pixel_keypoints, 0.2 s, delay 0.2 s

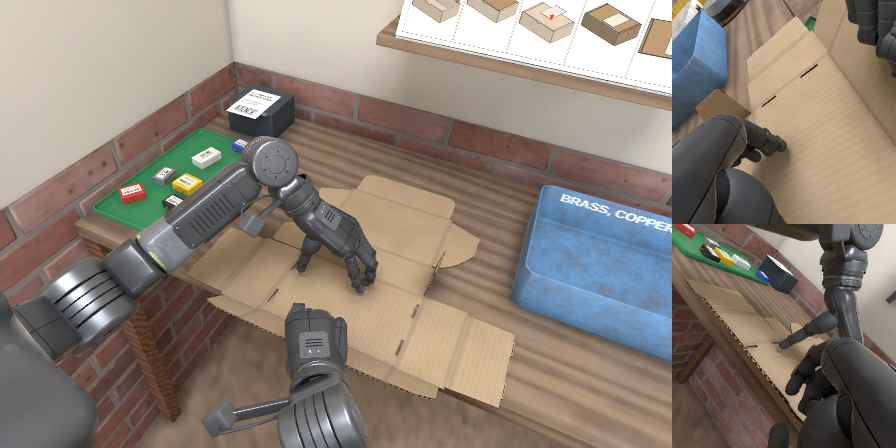R -47 177 661, -7 40 91, -8 -92 39, 15, tips 17 25 107, 17 68 108, 6 43 74, -10 40 67, -21 39 59. L -6 84 778, -2 70 71, -94 -25 22, 93, tips 15 8 124, 21 -97 127, 4 -102 125, -13 -102 122, -27 -100 105. Base. Camera 614, 4 -74 -68

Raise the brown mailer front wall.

R454657509464691514468658509t499501499i500501500m499500500r500501500l501500500 L497498500463559501529590499t500500500i500496498m500500500r500501500l500499500
